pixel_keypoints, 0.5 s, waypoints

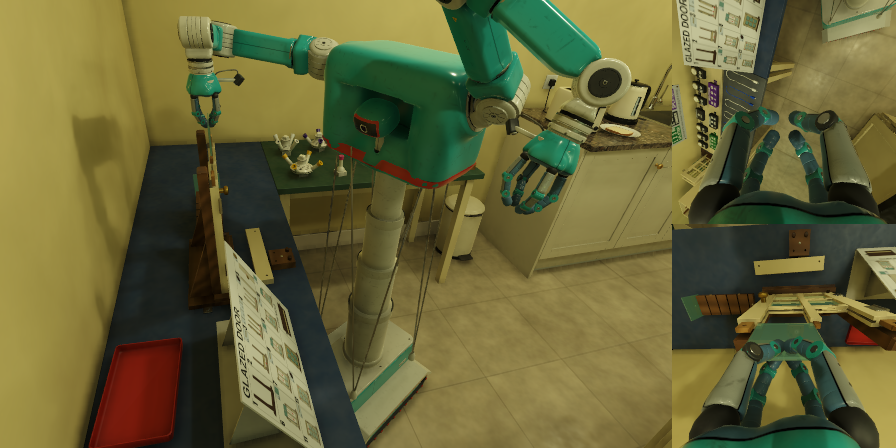R -334 -268 1041, -5 82 57, -51 47 -72, 5, tips 0 -8 124, 9 0 123, 0 10 124, -10 0 123. L 316 -35 688, -38 83 41, 15 -39 91, 19, tips 0 16 123, 17 0 123, 0 -16 123, -17 0 123. Base. Camera 1585, 7 -83 -55

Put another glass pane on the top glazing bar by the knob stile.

R366280503375348500370351505t500507497i492499496m498491495r509499495 L722374500677463497683473503t500500500i501500500m500499501r500500500 B500500500
